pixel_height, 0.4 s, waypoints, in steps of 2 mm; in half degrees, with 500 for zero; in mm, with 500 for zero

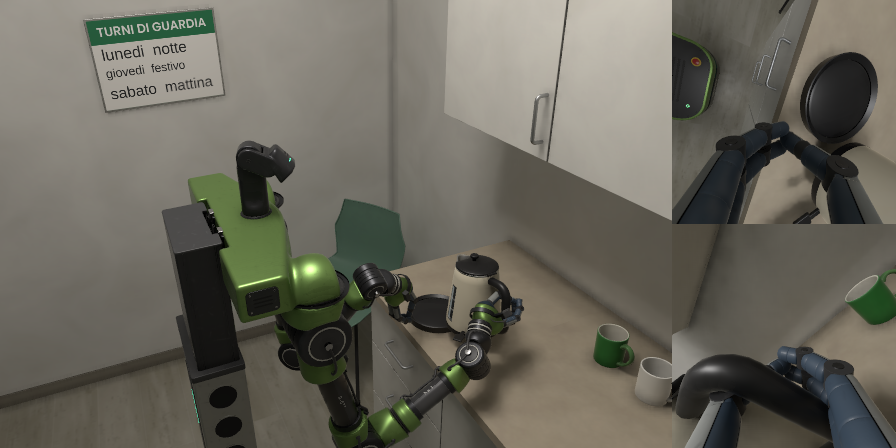R 439 921 1277, 79 3 61, 41 71 -57, 0, tips 0 -1 141, 12 2 144, -12 6 144. L 158 1017 1364, 25 94 23, 76 -34 55, 0, tips 0 5 144, 12 -3 146, -12 -3 146. Camera 2007, -2 46 89, 100 5 0

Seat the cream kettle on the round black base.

R485285539503480504501t500514492i500489494m500485494 L406315495500500500501t500500500i500502499m500502499
